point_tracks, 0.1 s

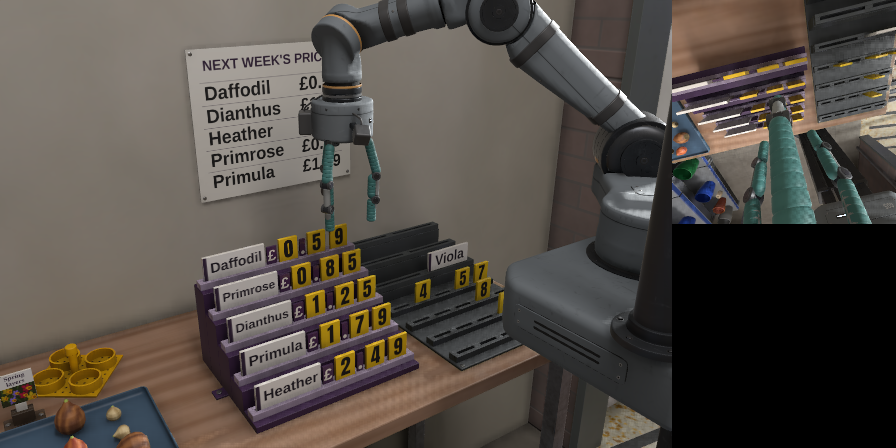R 13 -16 1044, 1 93 36, 48 -32 82, 80. Base. Camera 623, -2 -93 -36
0: (341.6, 145.9, 1.001)
1: (328.3, 223.3, 1.003)
2: (355.4, 205.2, 1.085)
base: (0.000, 0.000, 0.000)

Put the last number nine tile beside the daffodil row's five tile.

0: (344.6, 154.3, 0.952)
1: (325.2, 239.5, 0.940)
2: (363.5, 212.9, 1.050)
